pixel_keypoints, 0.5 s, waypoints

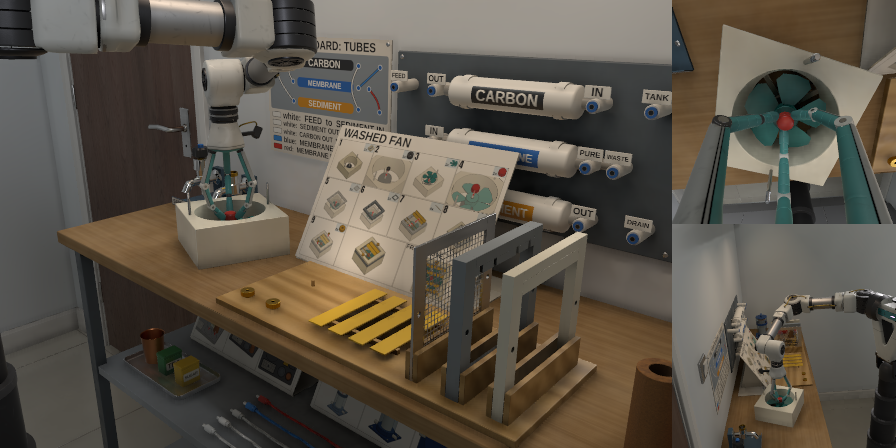R -233 -24 1427, 1 95 32, 18 31 -93, 22, tips 0 -15 199, 16 9 199, -16 9 199. Base. Camera 513, -1 -95 -32

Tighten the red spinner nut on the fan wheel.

R391403499398480493389485506t500508497i488496496m508492497 B500500500
